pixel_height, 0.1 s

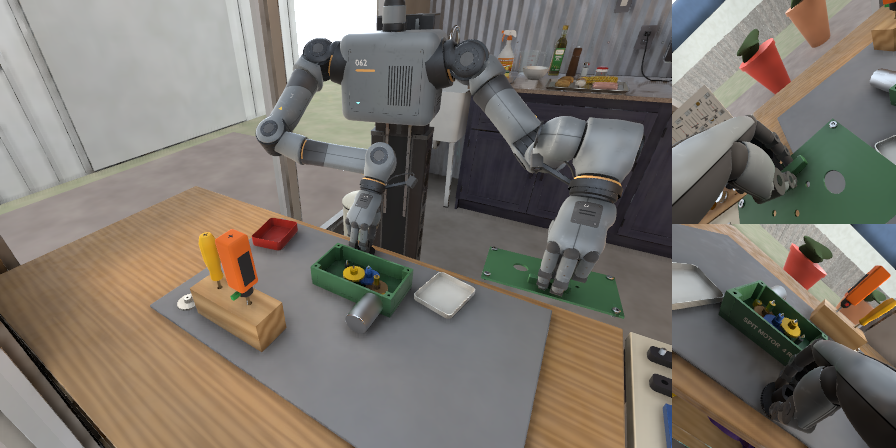R 55 517 729, 0 100 1, -56 1 -83, 17, tips 17 30 124, 25 64 125, 6 64 125, -14 43 56. L 330 384 429, 0 100 0, 56 0 83, 6, tips 18 -37 124, 25 -60 124, 6 -58 124, -13 -38 60. Camera 548, -2 53 85, 100 4 0

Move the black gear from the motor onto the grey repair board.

R365244031500500500504t500499500i500503500m500501500r500500500 L550277164500500500494t504470487i499514494m500514493r500500500
